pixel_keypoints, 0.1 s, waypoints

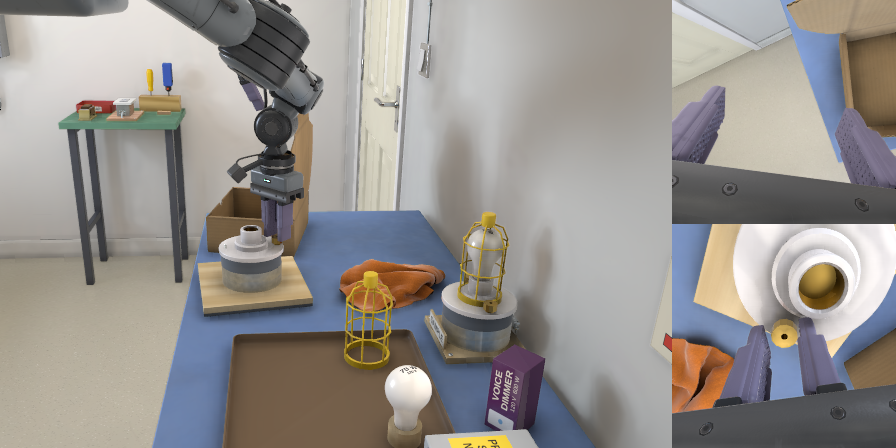R -113 15 1186, -3 94 35, -78 -24 58, 26. L -166 -321 1538, 39 81 44, -40 58 -71, 94. Base. Camera 549, 3 -94 -35

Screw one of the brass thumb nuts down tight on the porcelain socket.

R440419500452511508429507492 L412242500 B500500500
